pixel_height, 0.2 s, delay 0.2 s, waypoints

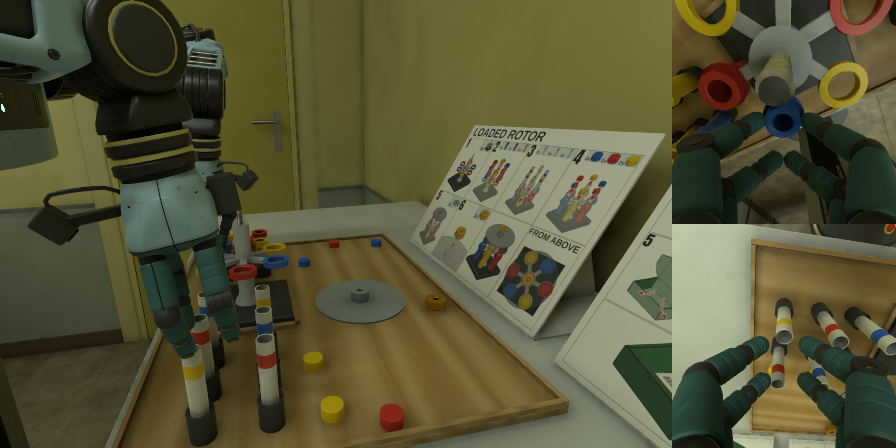R -119 172 296, 13 99 5, -34 0 94, 24, tips 19 -20 131, 19 20 131, -19 20 131, -19 -20 131. L -213 187 556, -12 99 6, -32 1 -95, 28, tips 19 21 131, 19 -23 132, -19 -8 127, -19 8 127. Base. Camera 301, -1 28 96, 100 3 0

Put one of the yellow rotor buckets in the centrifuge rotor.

R205320129500500501499t500500500i500500501m500500501r500500501 L202221139499499500509t500506500i500497499m500483503r500518503 B500500500
